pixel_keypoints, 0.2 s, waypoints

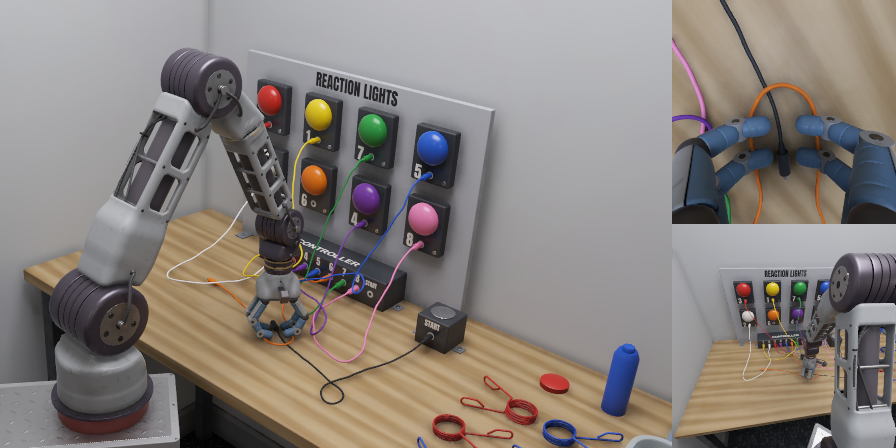R -129 238 1707, -5 95 32, -96 4 -26, 22, tips 18 -19 130, 18 19 131, -18 19 131, -18 -19 131. Base. Camera 893, 8 -92 -39

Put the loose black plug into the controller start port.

R442591496448664501432666502t500500500i500500500r500500500 B500500500
